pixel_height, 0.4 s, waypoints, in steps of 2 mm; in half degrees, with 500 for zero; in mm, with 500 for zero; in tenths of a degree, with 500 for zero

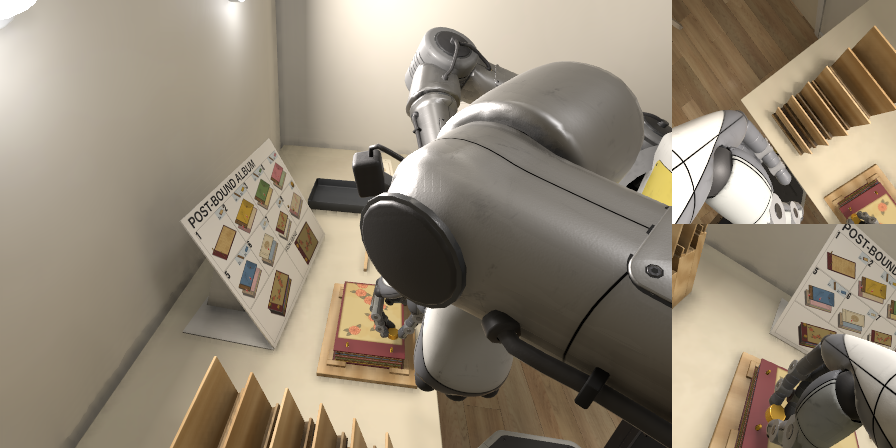R 121 517 509, 0 100 0, -93 0 37, 8, tips 16 37 133, 26 65 136, 7 59 135, -11 47 60. L 100 286 284, 9 64 76, 8 -76 64, 10, tips 15 -31 134, 17 -69 135, 7 -47 80, -11 -43 71. Base. Camera 1411, 2 52 86, 100 -4 0

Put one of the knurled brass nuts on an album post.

R393338435500500500492t497514495i498488496m500499499r500500500 L427328562500500500501t500500500i500499500m500500500r500500500 B500500500
